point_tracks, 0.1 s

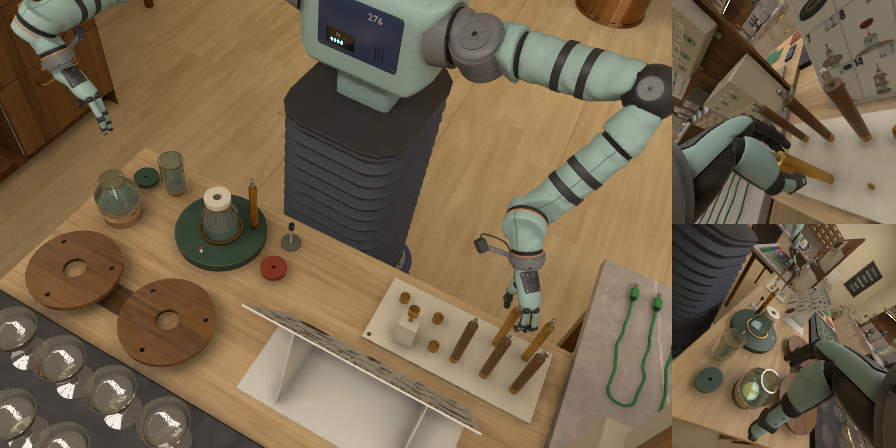R -512 -229 1239, -8 61 78, 73 58 -38, 81, tips 13 -10 103, 18 89 104, 3 90 105. L 345 178 1139, -8 61 79, -28 -77 57, 36, tips 13 -15 104, 18 -64 105, 4 -64 105. Base. Camera 1115, 8 -61 -79
0: (77.9, 68.2, 1.144)
1: (79.5, 103.0, 1.258)
2: (106.6, 127.1, 1.220)
3: (0.013, -0.010, 0.103)
4: (0.018, 0.089, 0.104)
5: (0.003, 0.090, 0.105)
10: (534.0, 281.6, 1.045)
11: (506.0, 301.9, 1.155)
12: (519.2, 326.9, 1.123)
13: (0.013, -0.015, 0.104)
14: (0.018, -0.064, 0.105)
15: (0.004, -0.064, 0.105)
base: (0.000, 0.000, 0.000)

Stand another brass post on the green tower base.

0: (77.8, 68.2, 1.145)
1: (79.5, 103.0, 1.258)
2: (106.6, 127.0, 1.220)
10: (533.3, 282.3, 1.047)
11: (505.4, 302.7, 1.158)
12: (518.6, 327.5, 1.126)
